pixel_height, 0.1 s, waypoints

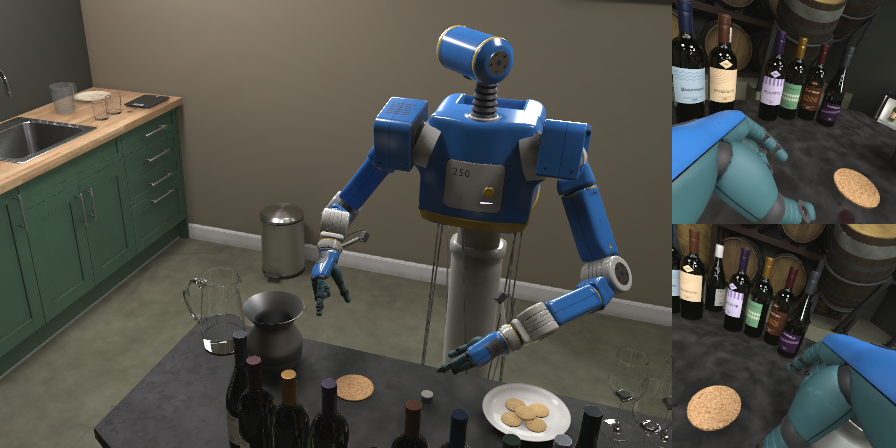R -6 961 1515, 25 89 -38, -61 -16 -78, 72, tips 15 -12 123, 16 105 124, 6 44 74. L 258 995 1329, -71 60 38, 50 5 87, 35, tips 15 -12 125, 15 -81 125, 6 -44 74. Base. Camera 1127, 0 44 90, 100 0 0

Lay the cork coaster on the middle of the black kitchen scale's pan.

R340325130522484519499t500500500i500500500m500500501 L446368107494506483503t500502500i500499500m500500500 B500500500
